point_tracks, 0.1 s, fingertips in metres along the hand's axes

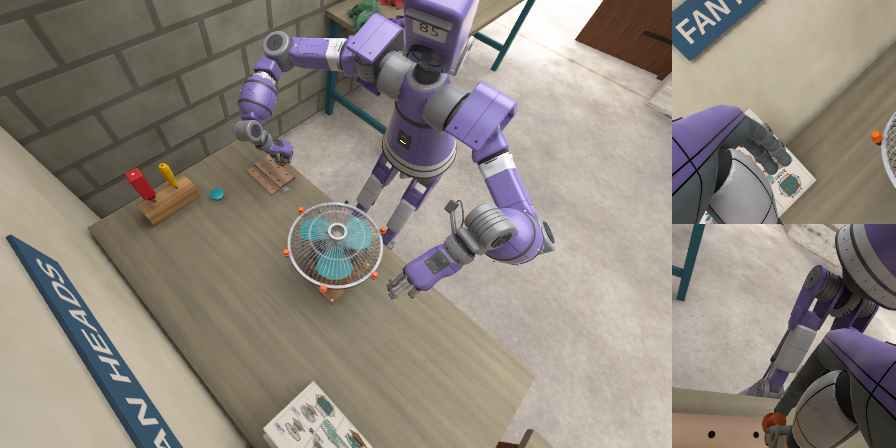R -204 -238 1224, -8 50 86, 95 -23 22, 3, tips 15 33 124, 16 57 125, 7 45 63, -10 42 56. L 162 136 726, -17 54 82, 84 -36 41, 64, tips 15 -7 124, 24 -86 125, 7 -87 125, -10 -40 66. Base. Camera 1040, 8 -50 -86
0: (279.8, 138.2, 1.121)
1: (279.0, 161.5, 1.222)
2: (284.8, 160.4, 1.227)
3 thumb: (0.015, 0.033, 0.124)
4 index: (0.016, 0.057, 0.125)
5 middle: (0.007, 0.045, 0.063)
6 ring: (-0.010, 0.042, 0.056)
10: (427.3, 258.9, 0.627)
11: (419.5, 274.6, 0.743)
12: (391.7, 290.7, 0.709)
13 thumb: (0.015, -0.007, 0.124)
14 index: (0.024, -0.086, 0.125)
15 middle: (0.007, -0.087, 0.125)
16 ring: (-0.010, -0.040, 0.066)
base: (0.000, 0.000, 0.000)

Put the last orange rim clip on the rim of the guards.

0: (288.9, 142.8, 1.084)
1: (287.8, 166.4, 1.185)
2: (293.1, 165.4, 1.190)
3 thumb: (0.016, 0.041, 0.122)
4 index: (0.017, 0.050, 0.123)
5 middle: (0.006, 0.045, 0.063)
10: (427.3, 258.9, 0.627)
11: (419.5, 274.7, 0.743)
12: (391.6, 290.8, 0.709)
14 index: (0.024, -0.085, 0.125)
